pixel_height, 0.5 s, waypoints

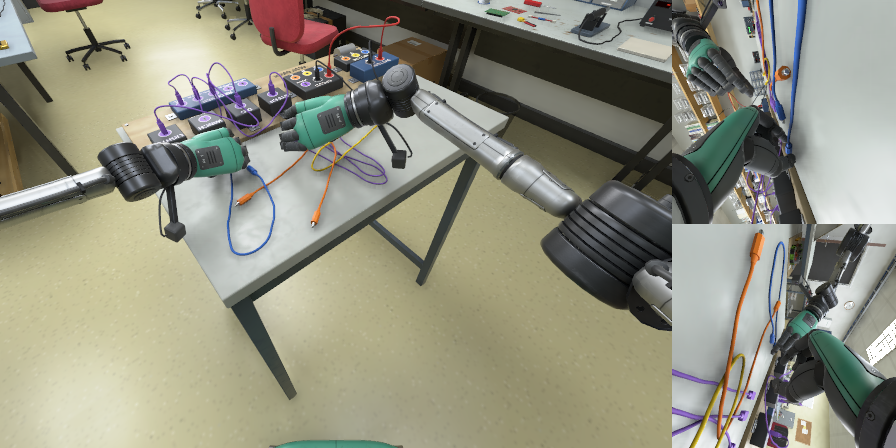R -80 344 497, -56 56 61, -76 -5 -65, 13, tips 15 28 124, 15 68 126, 7 44 74, -10 40 66, -21 39 60. L -216 389 496, -19 55 81, -97 4 -25, 10, tips 14 -29 125, 15 -65 126, 7 -43 74, -10 -40 66, -22 -39 60. Base. Head 0 40. Camera 400, 0 77 64, 100 0 0

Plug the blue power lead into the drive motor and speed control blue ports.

R294139056500500500501t500500500i500500500m500500500r500499500l500500500 L230160007500500500495t502494500i501506500m500500500l500500500 B500500500 E501500
